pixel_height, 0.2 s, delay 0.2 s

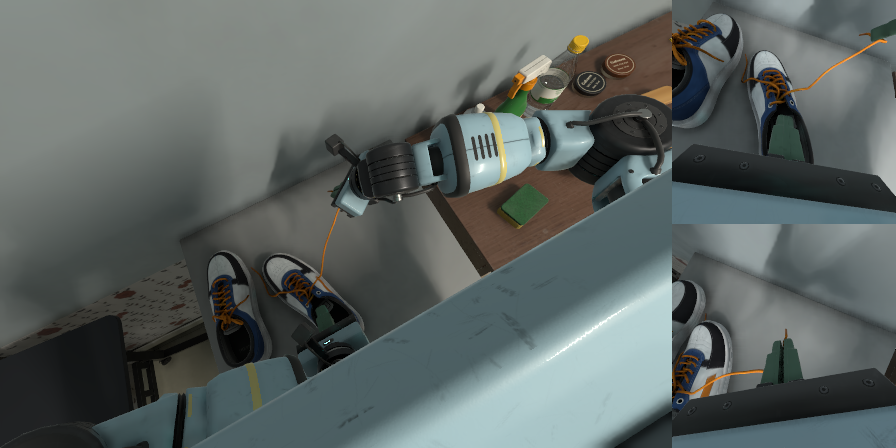R -63 605 285, -48 84 24, 45 0 89, 3. L -97 630 42, -30 73 61, 88 -2 47, 0. Base. Camera 744, -11 94 33, 99 11 0

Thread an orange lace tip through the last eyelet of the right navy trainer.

R346195139500465498503 L322313114500500500501
